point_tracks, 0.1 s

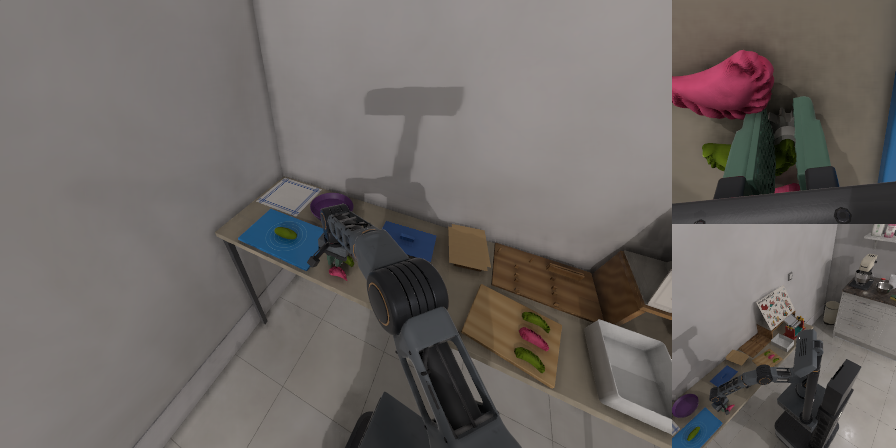R -1 120 807, 0 72 69, -88 -33 35, 16. Base. Head 33 44. Camera 669, 0 -72 -69
0: (334.7, 234.2, 0.724)
1: (339.6, 261.5, 0.800)
2: (329.9, 257.4, 0.813)
base: (0.000, 0.000, 0.000)
head: (0.580, 0.766)

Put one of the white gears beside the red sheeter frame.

0: (328.6, 231.8, 0.727)
1: (331.9, 258.3, 0.806)
2: (326.6, 256.0, 0.813)
